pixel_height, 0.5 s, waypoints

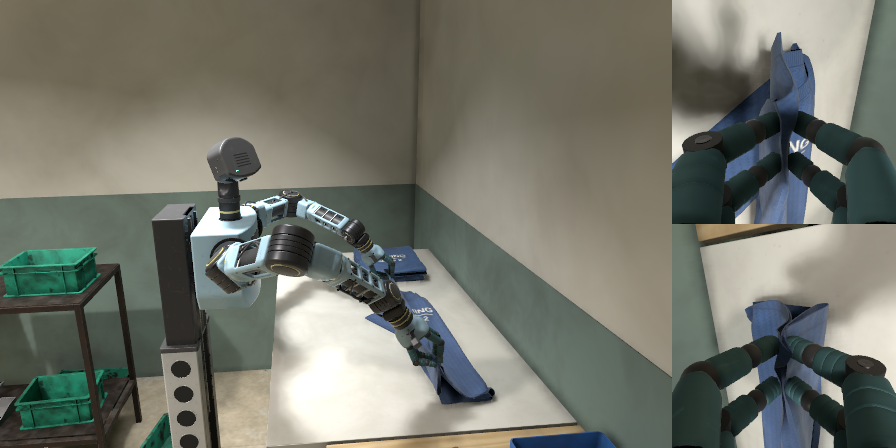R 238 672 1121, 59 80 5, -80 60 -7, 1, tips 19 -10 129, 19 7 128, -19 8 128, -19 -9 129. L 183 674 1706, 59 80 5, 80 -59 8, 1, tips 19 10 129, 19 -7 128, -19 -7 129, -19 9 130. Base. Camera 801, -1 27 96, 100 2 0

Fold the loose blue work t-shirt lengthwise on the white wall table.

R417371090500500498499t500521488i500471479m500470479r500531479 L377284089500501498499t500478488i500530479m500530478r500466477 B500500500
